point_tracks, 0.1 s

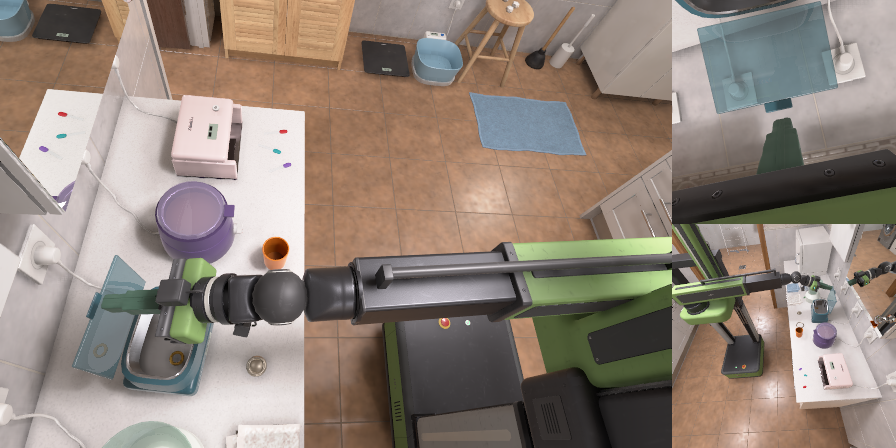R -325 117 594, -98 7 20, -3 88 -48, 0. Camera 901, 16 -47 -87
0: (187.6, 299.4, 0.570)
1: (115.9, 295.8, 0.599)
2: (111.9, 309.1, 0.590)

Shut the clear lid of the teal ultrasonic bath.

0: (149.1, 293.2, 0.566)
1: (79.3, 290.4, 0.597)
2: (74.8, 303.6, 0.587)
